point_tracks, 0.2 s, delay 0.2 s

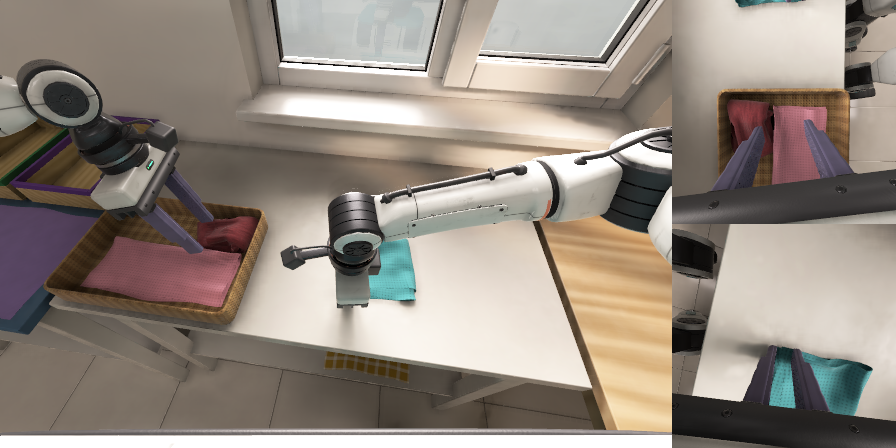R 22 132 562, 0 51 86, -3 -86 51, 22. L -247 13 509, 21 60 77, 0 79 -61, 58. Base. Head 0 52. Camera 1299, 0 -62 -79
0: (348.7, 266.7, 0.459)
1: (346.7, 300.1, 0.551)
2: (345.5, 279.3, 0.573)
10: (150.1, 182.8, 0.417)
11: (191.0, 248.4, 0.485)
12: (204.0, 213.6, 0.533)
base: (0.000, 0.000, 0.000)
head: (0.000, 0.909)

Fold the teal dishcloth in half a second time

0: (349.0, 267.6, 0.466)
1: (346.8, 298.0, 0.561)
2: (346.1, 282.3, 0.577)
10: (150.4, 182.4, 0.417)
11: (191.2, 248.1, 0.486)
12: (204.1, 213.3, 0.534)
head: (-0.002, 0.909)
